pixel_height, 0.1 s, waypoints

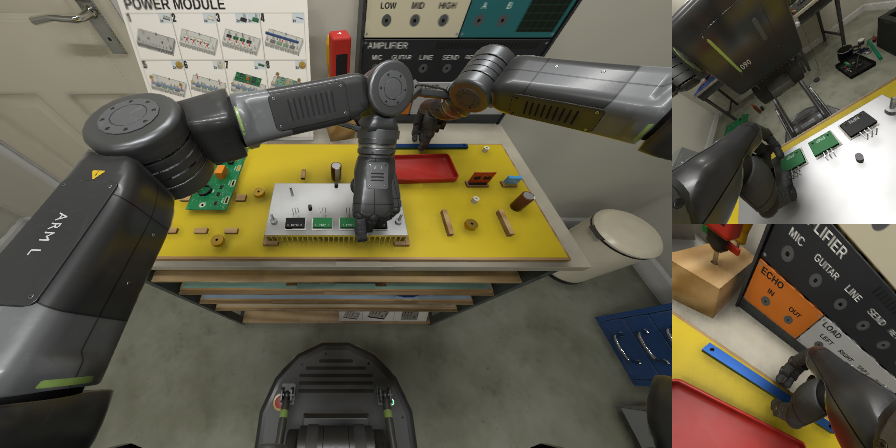R 218 377 492, 0 100 0, 0 0 100, 23, tips 15 28 124, 24 66 126, 6 66 125, -10 40 66, -21 39 60. L 41 368 230, -7 100 0, -4 0 100, 8, tips 17 -31 106, 18 -63 108, 7 -45 63, -10 -43 56, -22 -42 51. Base. Head 0 45. Camera 410, 0 84 54, 100 0 0

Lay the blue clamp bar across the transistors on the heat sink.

R418143025500500500499t500500500i500500500m500500500r500501500l500500501 L357224041500500500492t499496498i501506497m500501500r500500500l500500500 B500500500 E496498
